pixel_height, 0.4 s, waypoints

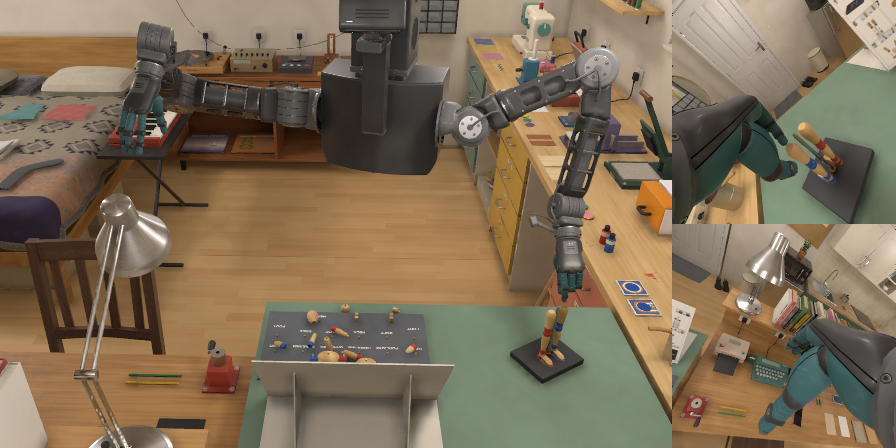R -423 576 1316, 0 100 0, -29 0 -96, 96, tips 15 -12 123, 21 106 124, 4 106 125, -13 107 122. L 577 986 1272, 5 98 -19, 14 18 97, 15, tips 15 -25 125, 15 -68 125, 7 -44 74, -10 -40 66. Base. Camera 1186, 0 52 85, 100 0 0

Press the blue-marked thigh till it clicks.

R150138610t500500500 L562294195499490508499t500500500i500500501m500501500r500500500 B500500500
